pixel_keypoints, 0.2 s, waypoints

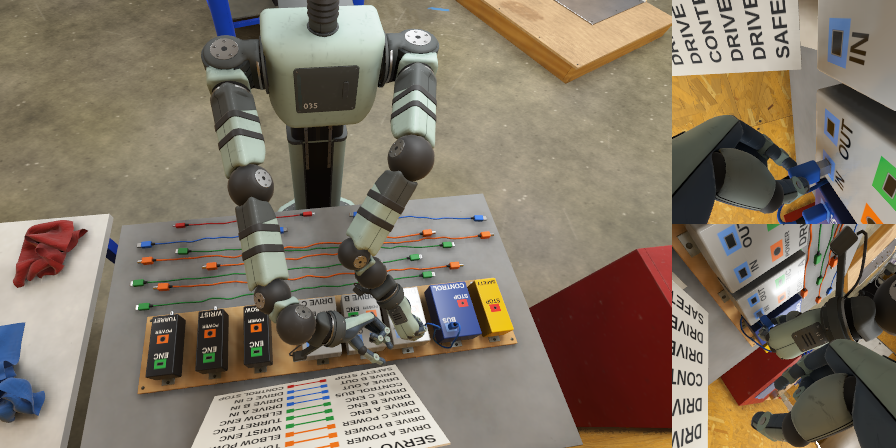R 97 256 708, 73 68 0, 47 -51 73, 16, tips 13 19 105, 13 59 106, 5 37 62, -8 34 56. L 200 247 845, 70 30 64, -10 -85 51, 2, tips 13 -30 104, 13 -51 105, 6 -38 52, -8 -36 47. Base. Camera 1778, 4 -49 -87

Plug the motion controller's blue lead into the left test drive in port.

R503628500545697504550679497t500500499i500500500m500500499r501500500 L552644504581649502582658506t501488496i502512496m500500500r500501501 B500500501
